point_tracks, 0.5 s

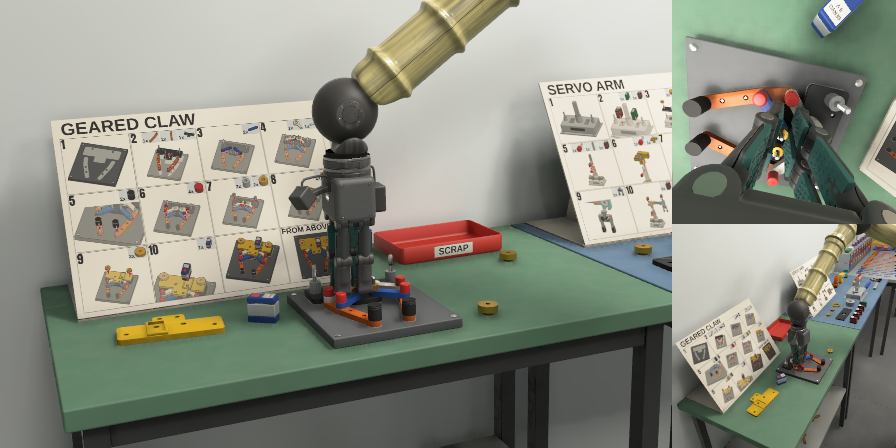R 20 75 1267, 4 97 24, -26 -22 94, 13. Base. Camera 1188, -4 -97 -24
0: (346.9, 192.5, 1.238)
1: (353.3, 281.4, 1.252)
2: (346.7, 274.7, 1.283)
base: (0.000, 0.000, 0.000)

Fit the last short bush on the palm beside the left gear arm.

0: (346.8, 192.7, 1.238)
1: (354.4, 283.2, 1.245)
2: (345.1, 273.4, 1.290)
